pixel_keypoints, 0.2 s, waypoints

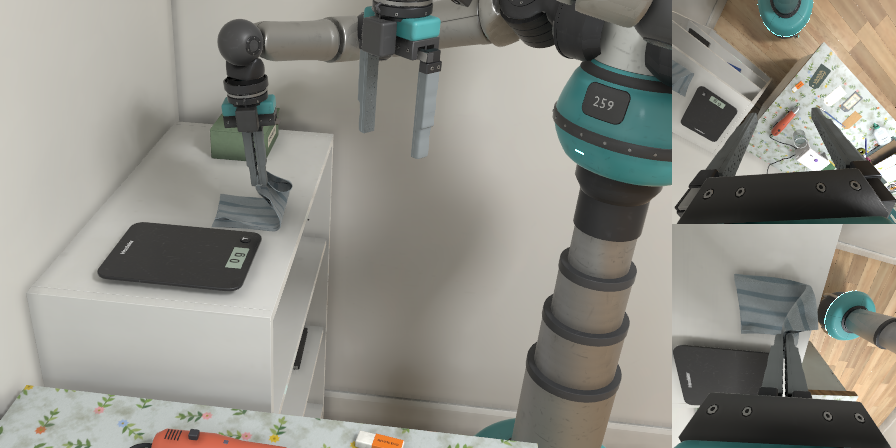R -128 -77 1250, 7 87 48, 100 -5 -7, 2. L 65 -103 858, -4 88 48, 62 40 -68, 80. Camera 881, 4 -88 -48

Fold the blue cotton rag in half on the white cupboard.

R391340507399441507409439507 L563208500
